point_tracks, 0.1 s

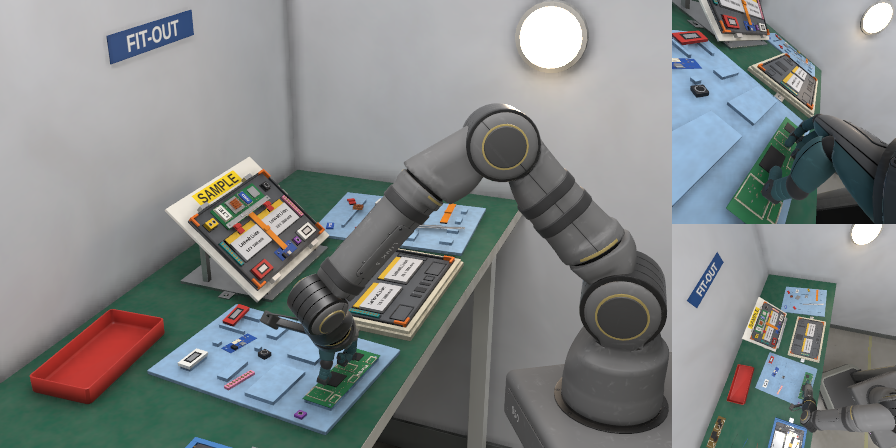R -1 226 1293, -10 87 48, 50 -37 78, 20, tips 14 17 90, 14 62 92, 6 36 62. Base. Camera 764, -3 -91 -41
0: (342.7, 306.7, 1.236)
1: (327.5, 378.8, 1.278)
2: (340.6, 365.6, 1.309)
3: (0.014, 0.017, 0.090)
4: (0.014, 0.062, 0.092)
5: (0.006, 0.036, 0.062)
base: (0.000, 0.000, 0.000)

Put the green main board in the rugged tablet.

0: (342.8, 308.7, 1.237)
1: (327.5, 380.8, 1.278)
2: (340.8, 367.4, 1.309)
3: (0.014, 0.016, 0.091)
